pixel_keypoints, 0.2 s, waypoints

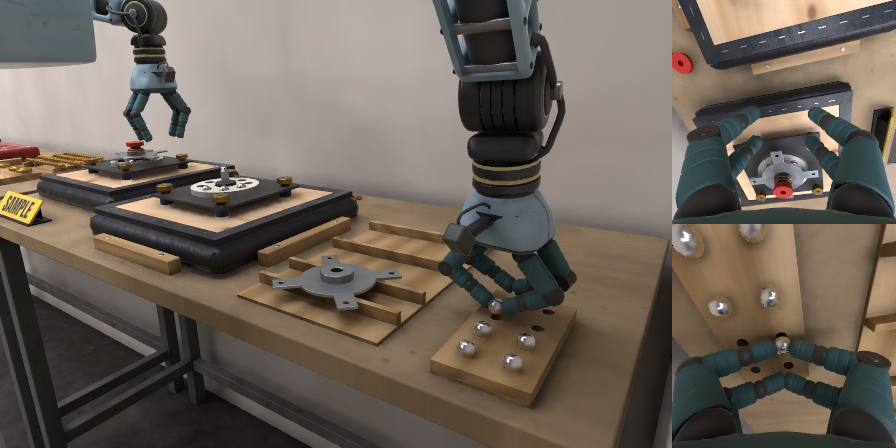R 177 87 504, 14 91 39, -68 -20 70, 10, tips 19 -14 108, 19 12 108, -19 6 107, -19 -5 108. L -361 -188 992, 3 95 30, -75 22 -62, 49, tips 18 33 131, 19 -33 131, -19 -33 131, -19 33 131. Base. Camera 255, -3 -95 -30

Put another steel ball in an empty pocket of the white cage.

R644419529654582534638574519t500504498i500494496m500496496r500505497 L316271500306365498342360502t500500500i500500500m500500501r500500500
